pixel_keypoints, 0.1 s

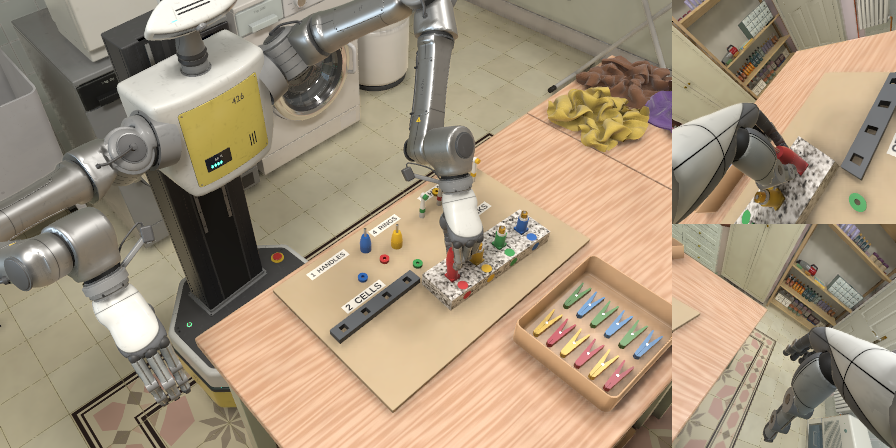R -272 214 953, 6 68 73, 58 58 -58, 104, tips 9 -10 133, 25 112 135, 7 113 135, -11 113 131. L 240 69 1239, 6 67 74, -23 -71 66, 11, tips 15 -31 134, 17 -68 135, 7 -48 68, -11 -47 60. Base. Camera 1076, -6 -68 -73

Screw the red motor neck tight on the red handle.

R303639500 L622490499616544496617555501t501487497i502515496m500500501r500500500 B500500500
